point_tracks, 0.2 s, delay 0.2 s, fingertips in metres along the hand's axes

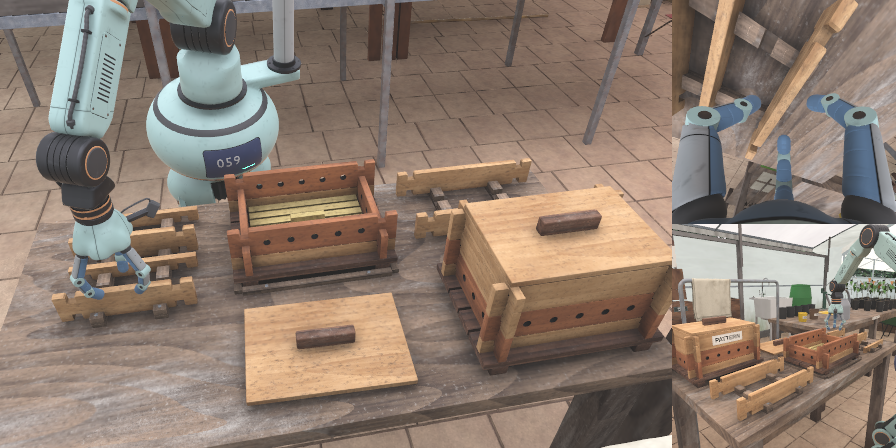R -376 100 954, 1 77 64, 18 63 -76, 60, tips 0 -38 146, 33 19 147, -33 19 146. Base. Camera 775, -1 -77 -64
0: (99.2, 227.6, 0.877)
1: (121.6, 264.4, 0.984)
2: (116.1, 297.0, 0.924)
3 thumb: (0.000, -0.038, 0.146)
4 index: (0.033, 0.019, 0.147)
5 middle: (-0.033, 0.019, 0.146)
base: (0.000, 0.000, 0.000)

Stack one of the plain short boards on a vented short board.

0: (104.3, 242.5, 0.895)
1: (124.9, 282.5, 0.992)
2: (121.7, 302.9, 0.954)
3 thumb: (0.000, -0.020, 0.147)
4 index: (0.018, 0.010, 0.147)
5 middle: (-0.019, 0.012, 0.146)
